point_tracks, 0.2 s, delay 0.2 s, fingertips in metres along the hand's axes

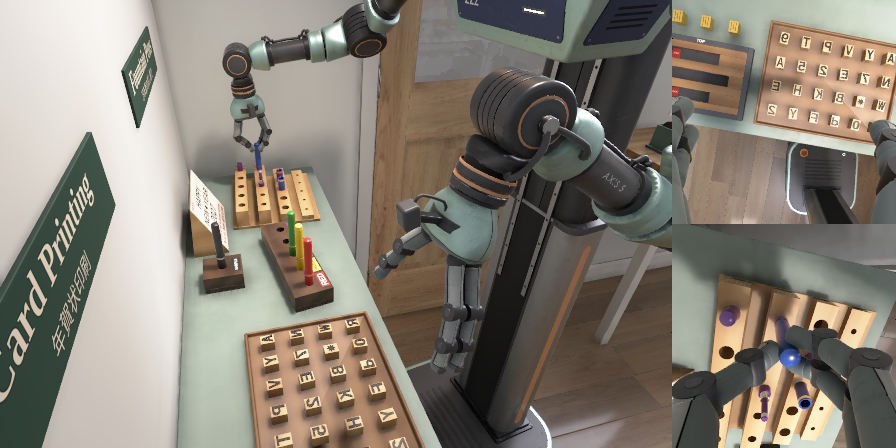R -224 -217 1210, 7 78 62, 88 -35 33, 3, tips 0 -10 144, 12 9 146, -12 9 146. L 87 96 493, -35 85 41, -37 -52 77, 126, tips 0 75 145, 12 -74 147, -12 -74 147. Base. Camera 625, 0 -83 -56
0: (245.7, 103.8, 1.136)
1: (250.6, 146.1, 1.206)
2: (258.2, 143.8, 1.214)
3 thumb: (0.000, -0.010, 0.144)
4 index: (0.012, 0.009, 0.146)
5 middle: (-0.012, 0.009, 0.146)
10: (460.9, 217.2, 0.444)
11: (382.3, 268.6, 0.549)
12: (448.8, 356.4, 0.437)
13 thumb: (0.000, 0.075, 0.145)
14 index: (0.012, -0.074, 0.147)
15 middle: (-0.012, -0.074, 0.147)
base: (0.000, 0.000, 0.000)

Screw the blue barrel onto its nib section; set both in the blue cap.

0: (250.8, 104.0, 1.130)
1: (254.6, 146.6, 1.200)
2: (256.8, 143.0, 1.215)
3 thumb: (0.000, 0.006, 0.136)
4 index: (0.012, -0.005, 0.139)
5 middle: (-0.012, -0.004, 0.140)
10: (462.1, 217.5, 0.444)
11: (383.1, 268.7, 0.549)
12: (449.9, 356.7, 0.437)
